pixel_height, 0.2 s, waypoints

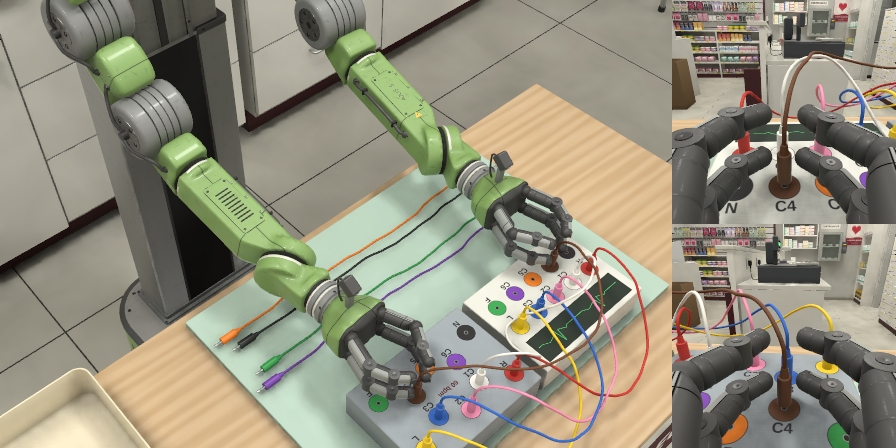R 94 973 603, 71 2 -71, -70 -3 -71, 18, tips 18 -17 147, 18 17 146, -18 17 146, -18 -17 147. L 314 973 826, 62 2 -78, -78 2 -62, 17, tips 18 17 146, 18 -17 146, -18 -17 147, -18 17 147. Base. Camera 1082, -1 75 67, 100 1 0

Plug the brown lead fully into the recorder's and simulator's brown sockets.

R415370118503500498499t500500500i500500500m500501500r500500500 L554240117500500502499t500499500i500500500m500499500r500500500 B500500500
